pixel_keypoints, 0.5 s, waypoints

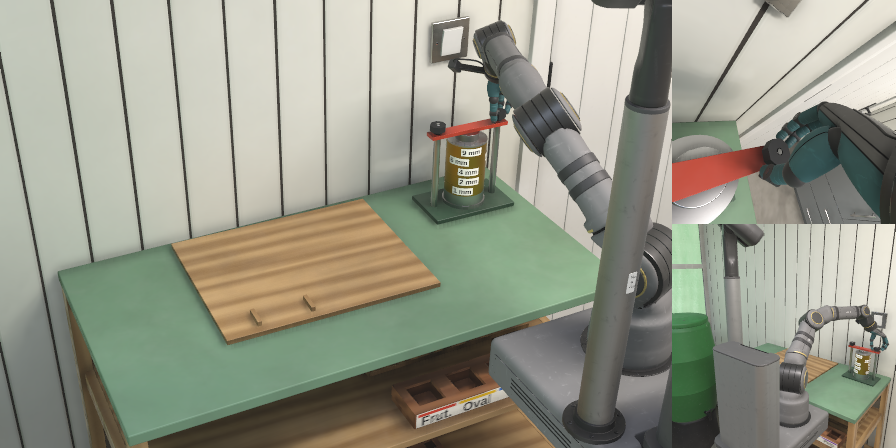R 323 -222 2055, 0 85 52, 44 -47 76, 35, tips 13 15 105, 17 63 105, 3 63 105. Base. Camera 1096, -1 -85 -53

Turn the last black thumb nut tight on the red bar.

R664249499672340501648325499t499497500i500503500m501503500 B500500500
